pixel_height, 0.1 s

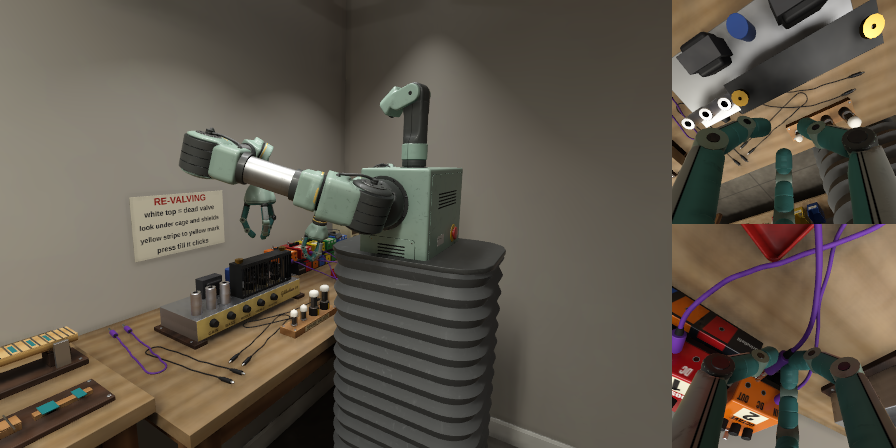R -98 390 1413, -22 97 11, -43 0 -90, 7, tips 0 -15 145, 8 9 143, -2 8 142. L -226 218 1061, 0 100 0, 52 0 86, 31, tips 0 24 147, 20 -12 146, -20 -12 146. Base. Camera 482, 0 17 98, 100 -1 0

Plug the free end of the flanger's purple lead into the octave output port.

R309258086500500500511t500526484i475482479m520482480 L260232265500500500501t500500500i500500500m500500500 B500500500
